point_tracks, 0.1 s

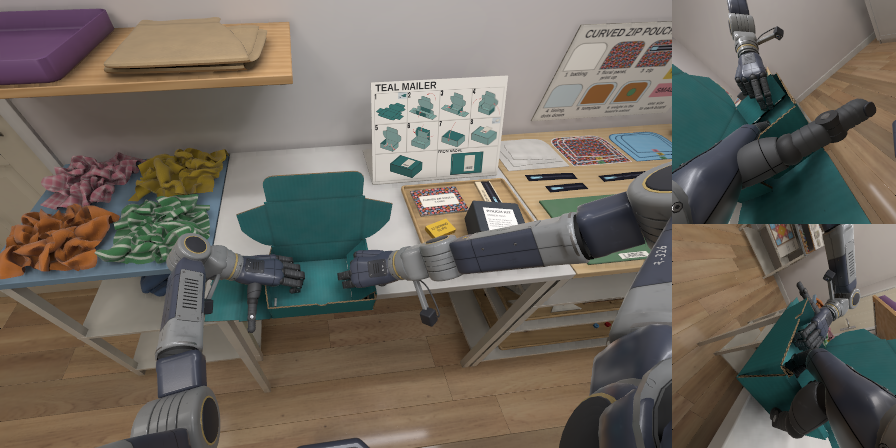R 62 131 734, -8 23 97, -99 7 -10, 42, tips 13 21 124, 23 80 125, 6 76 125, -10 43 55, -22 42 51. L -134 169 756, 23 59 78, -97 23 11, 53, tips 123 -15 39, 23 -81 105, 5 -85 107, -13 -78 106, -32 -69 91. Base. Head -7 49. Camera 1490, 0 -66 -75
0: (370.8, 274.5, 0.618)
1: (373.9, 276.9, 0.737)
2: (348.1, 279.3, 0.731)
3: (0.013, 0.021, 0.124)
4: (0.023, 0.080, 0.125)
5: (0.006, 0.076, 0.125)
6: (-0.010, 0.043, 0.055)
7: (-0.022, 0.042, 0.051)
10: (259.4, 268.9, 0.663)
11: (266.0, 295.2, 0.760)
12: (294.2, 289.1, 0.752)
13: (0.123, -0.015, 0.039)
14: (0.023, -0.081, 0.105)
15: (0.005, -0.085, 0.107)
16: (-0.013, -0.078, 0.106)
17: (-0.032, -0.069, 0.091)
base: (0.000, 0.000, 0.000)
head: (-0.120, 0.849)

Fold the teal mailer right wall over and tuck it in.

0: (372.7, 275.9, 0.625)
1: (373.3, 278.5, 0.744)
2: (353.9, 280.2, 0.740)
3: (0.015, 0.026, 0.123)
4: (0.023, 0.076, 0.125)
5: (0.007, 0.070, 0.124)
6: (-0.010, 0.043, 0.056)
7: (-0.021, 0.042, 0.051)
10: (259.9, 269.1, 0.664)
11: (266.4, 295.7, 0.761)
12: (294.7, 289.5, 0.753)
13: (0.124, -0.015, 0.039)
15: (0.005, -0.085, 0.108)
head: (-0.117, 0.848)
